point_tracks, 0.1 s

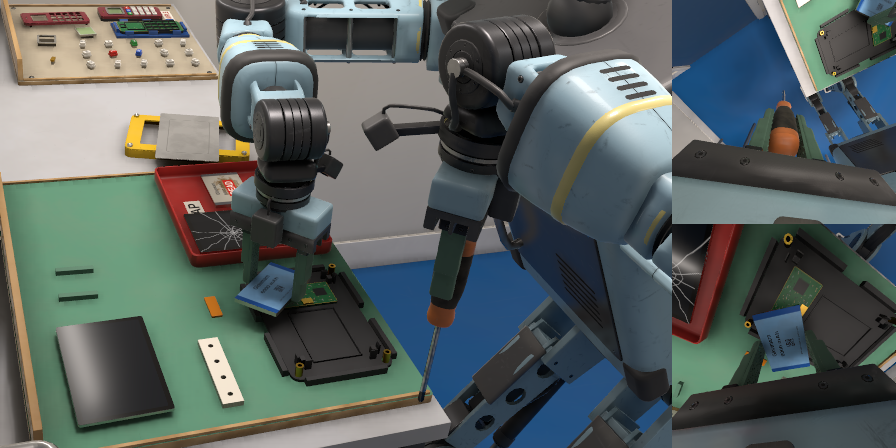R -76 70 1128, -12 84 53, 90 32 -31, 57. L 103 46 842, -12 84 52, 33 -46 82, 29. Base. Camera 708, 13 -85 -52
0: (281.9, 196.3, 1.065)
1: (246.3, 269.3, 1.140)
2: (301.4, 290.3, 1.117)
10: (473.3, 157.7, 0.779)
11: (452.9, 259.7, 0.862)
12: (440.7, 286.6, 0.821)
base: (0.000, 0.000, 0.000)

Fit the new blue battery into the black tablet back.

0: (308.7, 209.7, 1.050)
1: (269.0, 290.2, 1.112)
2: (328.1, 297.2, 1.114)
10: (473.5, 157.4, 0.779)
11: (449.5, 267.1, 0.850)
12: (444.5, 278.2, 0.833)
